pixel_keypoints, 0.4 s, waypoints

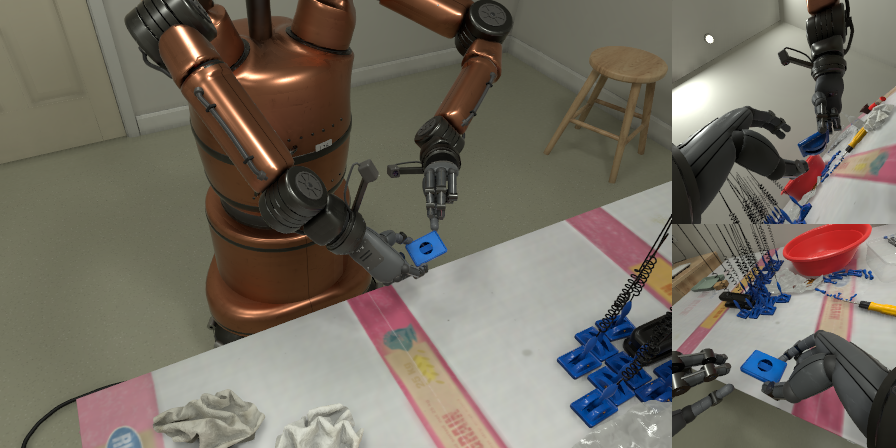R 119 46 806, 64 -1 77, 44 82 -36, 21, tips 12 15 105, 12 60 105, 5 38 53, -8 37 47. L 153 -9 832, -5 95 -32, 13 32 94, 44, tips 12 -11 105, 20 -68 105, 5 -67 105, -8 -34 55. Camera 678, 0 -75 -67

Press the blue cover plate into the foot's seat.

R531552500573533497583556503t502521495i503480494m500500500r500500500 L593396497593509488593492502t500492499i500505500m500506499r500501500
